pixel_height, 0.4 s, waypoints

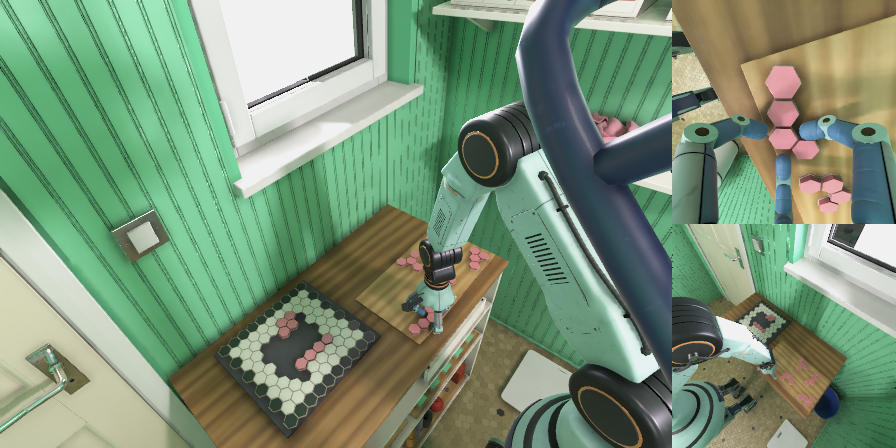R 180 857 577, 0 100 -1, -1 1 100, 39, tips 0 -28 133, 23 14 133, -24 13 132. Base. Camera 872, -6 65 75, 100 9 0

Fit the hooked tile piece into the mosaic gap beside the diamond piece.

R431317014500500500488t500506500i493496500m506497501 B500500500
